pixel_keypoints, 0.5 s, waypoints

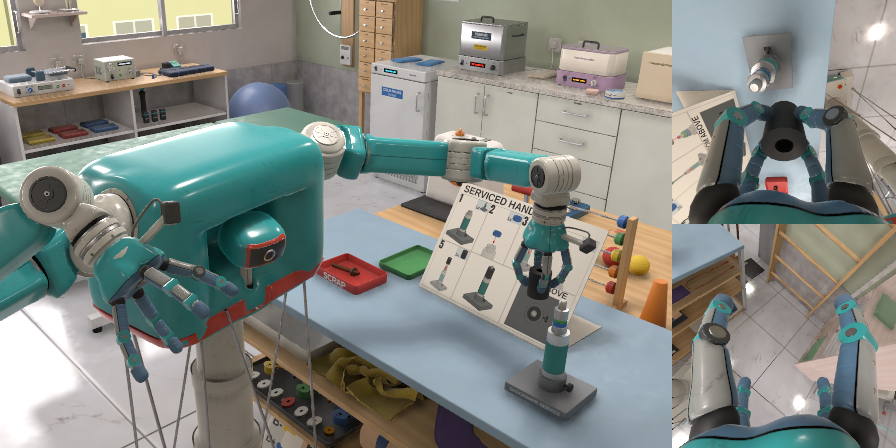R -173 122 795, 71 71 -2, -59 58 -56, 126, tips 0 -73 123, 72 0 123, 0 72 123, -72 0 123. L 388 109 1307, -1 92 39, -12 39 -91, 35, tips 0 24 123, 24 0 123, 0 -24 123, -24 0 123. Base. Camera 869, 0 -92 -39

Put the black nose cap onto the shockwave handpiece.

R279545500m500500500 L736498497733592502722578492t500483492i477500489m500524488r524500488 B500500500
